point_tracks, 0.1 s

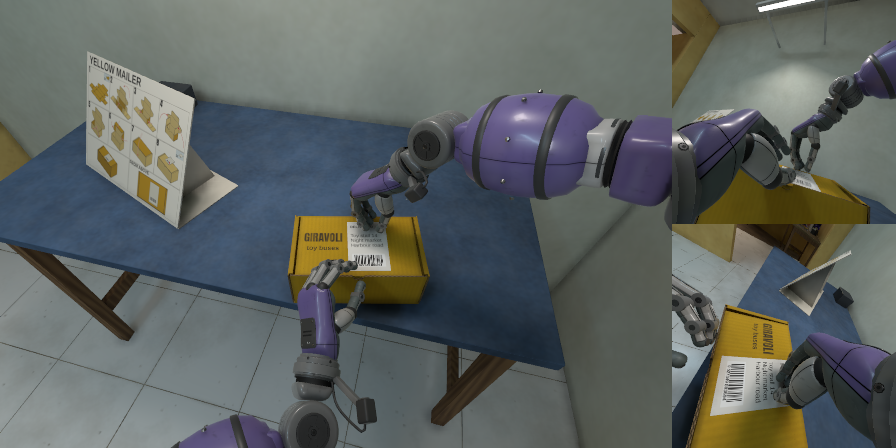R 71 2 629, 12 72 69, -86 -28 44, 10, tips 15 34 125, 21 60 126, 4 60 125, -12 60 122. L 30 88 538, 55 -41 72, 49 86 12, 20, tips 15 -29 124, 21 -65 125, 4 -64 125, -12 -65 121. Base. Head 0 48. Camera 589, 0 -67 -74
0: (369.3, 172.5, 0.547)
1: (379.5, 226.2, 0.623)
2: (365.2, 221.8, 0.636)
3: (0.015, 0.034, 0.125)
4: (0.021, 0.060, 0.126)
5: (0.004, 0.060, 0.125)
6: (-0.012, 0.060, 0.122)
10: (308.3, 323.5, 0.451)
11: (359.0, 287.2, 0.540)
12: (347.1, 266.6, 0.536)
13: (0.015, -0.029, 0.124)
14: (0.021, -0.065, 0.125)
15: (0.004, -0.064, 0.125)
16: (-0.012, -0.065, 0.121)
base: (0.000, 0.000, 0.000)
head: (0.001, 0.836)

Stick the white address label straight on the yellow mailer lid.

0: (375.4, 174.4, 0.551)
1: (385.0, 227.6, 0.627)
2: (370.4, 223.2, 0.640)
3: (0.016, 0.034, 0.125)
4: (0.022, 0.060, 0.126)
10: (306.3, 335.3, 0.451)
11: (355.9, 296.0, 0.541)
12: (343.7, 275.6, 0.536)
14: (0.022, -0.064, 0.125)
15: (0.004, -0.065, 0.125)
16: (-0.012, -0.066, 0.121)
